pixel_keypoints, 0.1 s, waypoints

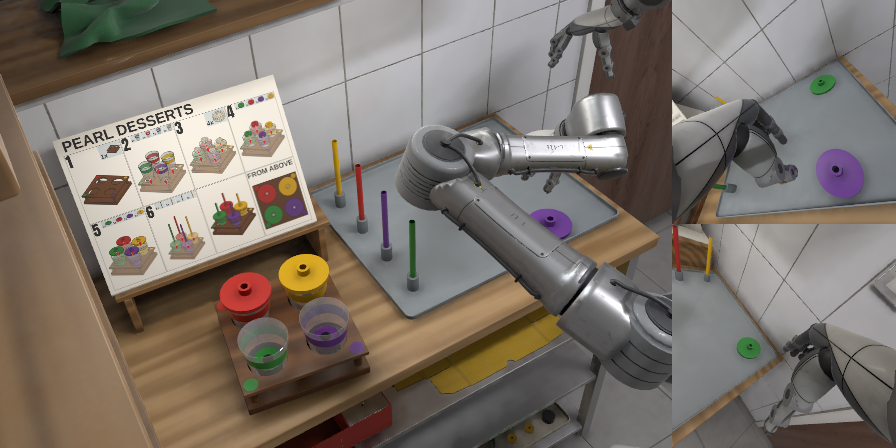R 524 -335 1572, 8 73 68, -80 -36 48, 104, tips 9 -10 133, 25 112 135, 6 113 135, -11 113 131. L 400 -88 1465, 7 73 68, 70 45 -56, 22, tips 14 -24 134, 17 -78 136, 7 -47 80, -11 -43 72. Base. Camera 1112, -8 -73 -68

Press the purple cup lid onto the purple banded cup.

R751188500r500500500 L722393539722466539706456535t500501500i500500500m500499500r500500499 B500500500
